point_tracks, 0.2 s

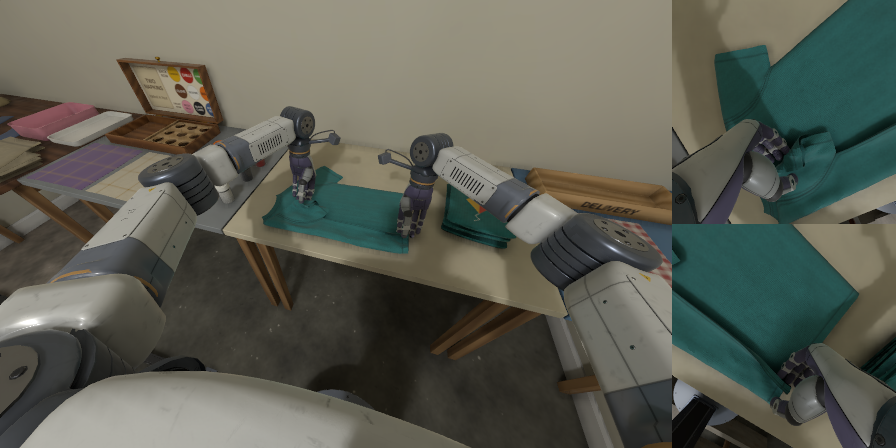R 185 24 616, -18 98 -1, 16 4 99, 28, tips 15 25 124, 21 68 125, 4 69 125, -12 69 122, -27 71 109. L -100 -77 704, -15 99 7, -16 5 -99, 29, tips 15 -25 124, 21 -68 125, 4 -68 125, -13 -69 122, -27 -71 109. Base. Camera 511, 0 -67 -74
0: (409.8, 188.8, 0.617)
1: (403.5, 231.7, 0.592)
2: (401.1, 231.7, 0.639)
3: (0.015, 0.025, 0.124)
4: (0.021, 0.068, 0.125)
5: (0.004, 0.069, 0.125)
6: (-0.012, 0.069, 0.122)
7: (-0.027, 0.071, 0.109)
10: (308.7, 160.0, 0.695)
11: (300.7, 197.9, 0.680)
12: (305.3, 198.9, 0.728)
13: (0.015, -0.025, 0.124)
14: (0.021, -0.068, 0.125)
15: (0.004, -0.068, 0.125)
16: (-0.013, -0.069, 0.122)
17: (-0.027, -0.071, 0.109)
base: (0.000, 0.000, 0.000)

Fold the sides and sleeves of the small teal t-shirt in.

0: (410.2, 187.3, 0.619)
1: (403.9, 230.0, 0.593)
2: (401.3, 230.0, 0.644)
3: (0.015, 0.024, 0.124)
4: (0.021, 0.070, 0.125)
5: (0.004, 0.070, 0.125)
6: (-0.012, 0.070, 0.122)
7: (-0.028, 0.073, 0.109)
10: (309.0, 158.5, 0.697)
11: (301.0, 196.3, 0.681)
12: (305.8, 197.3, 0.732)
13: (0.015, -0.023, 0.124)
14: (0.021, -0.070, 0.125)
15: (0.004, -0.070, 0.125)
16: (-0.013, -0.071, 0.122)
17: (-0.027, -0.073, 0.109)
